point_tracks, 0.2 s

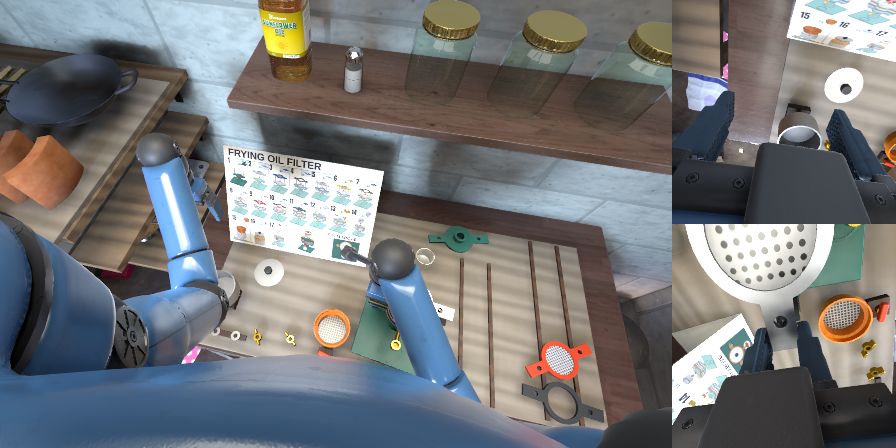R 102 155 765, 1 42 91, -34 86 -39, 28. L -354 -34 829, 0 49 87, 98 17 -9, 94. Base. Camera 1734, 0 -49 -87
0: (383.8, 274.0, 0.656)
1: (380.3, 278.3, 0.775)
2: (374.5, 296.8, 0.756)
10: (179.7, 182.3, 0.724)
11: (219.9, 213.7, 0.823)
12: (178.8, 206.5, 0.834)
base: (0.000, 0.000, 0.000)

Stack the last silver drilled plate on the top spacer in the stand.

0: (385.3, 276.9, 0.666)
1: (378.6, 285.6, 0.779)
2: (376.2, 293.3, 0.772)
10: (180.0, 182.3, 0.724)
11: (220.1, 213.7, 0.823)
12: (179.0, 206.5, 0.834)
